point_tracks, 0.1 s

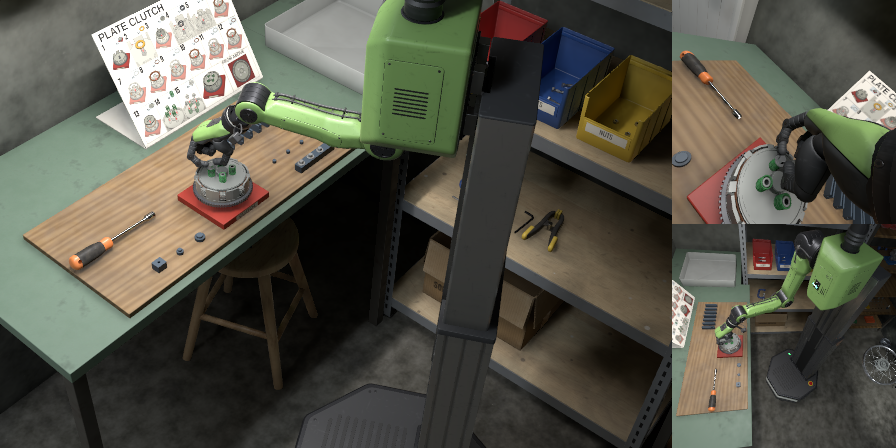R -281 -131 2091, -4 73 69, -92 -29 26, 0, tips 10 36 106, 26 53 108, 7 44 70, -10 41 61. Base. Camera 2317, 4 -73 -69
0: (206.8, 122.0, 2.008)
1: (213.9, 166.0, 2.088)
2: (206.0, 163.6, 2.093)
3: (0.010, 0.036, 0.106)
4: (0.026, 0.053, 0.108)
5: (0.007, 0.044, 0.070)
6: (-0.010, 0.041, 0.061)
base: (0.000, 0.000, 0.000)

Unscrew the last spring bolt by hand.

0: (206.9, 122.0, 2.008)
1: (214.3, 166.1, 2.088)
2: (205.6, 163.4, 2.094)
3: (0.010, 0.033, 0.106)
4: (0.026, 0.058, 0.108)
5: (0.007, 0.044, 0.069)
6: (-0.010, 0.041, 0.062)
